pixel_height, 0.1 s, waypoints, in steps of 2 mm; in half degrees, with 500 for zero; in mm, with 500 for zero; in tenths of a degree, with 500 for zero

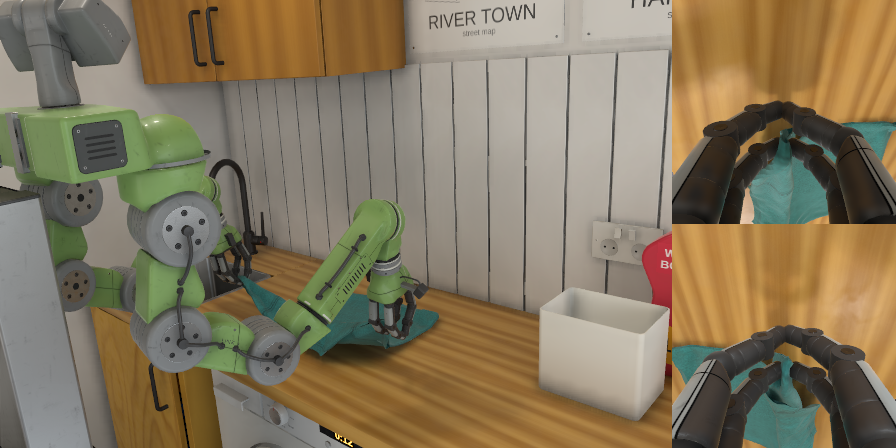R 82 541 1133, 10 97 23, -68 24 -70, 0, tips 18 -4 147, 18 6 148, -18 10 147, -18 -6 148. L -298 540 1497, 23 97 12, 66 -24 71, 0, tips 18 3 147, 18 -6 149, -18 -6 148, -18 9 147. Base. Camera 1567, -2 27 96, 100 8 0

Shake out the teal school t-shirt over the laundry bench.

R398332506501500499500t500527483i500461473m500462476r500540473 L239281507500501499501t500473483i500540472m500538473r500463476 B500500500
